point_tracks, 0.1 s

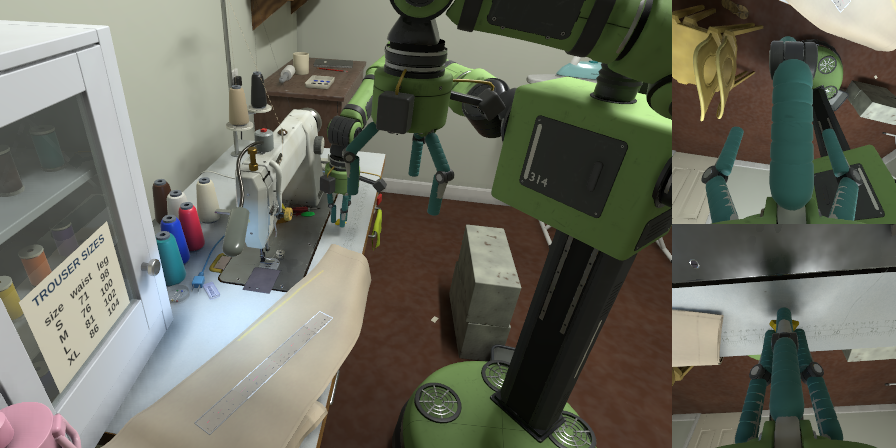R 11 -13 1116, -4 85 53, -31 -51 80, 20. L 78 -38 545, -3 85 52, -56 -45 69, 102. Camera 1371, 3 -85 -52
0: (341.4, 174.8, 1.053)
1: (341.8, 222.0, 1.100)
2: (336.8, 213.9, 1.132)
10: (410.0, 94.7, 0.482)
11: (367.8, 174.1, 0.587)
12: (434.0, 213.9, 0.502)

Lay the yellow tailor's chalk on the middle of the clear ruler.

0: (339.6, 178.6, 1.031)
1: (339.7, 225.8, 1.081)
2: (335.4, 218.9, 1.107)
10: (410.0, 94.7, 0.482)
11: (367.9, 174.0, 0.587)
12: (434.1, 213.8, 0.502)
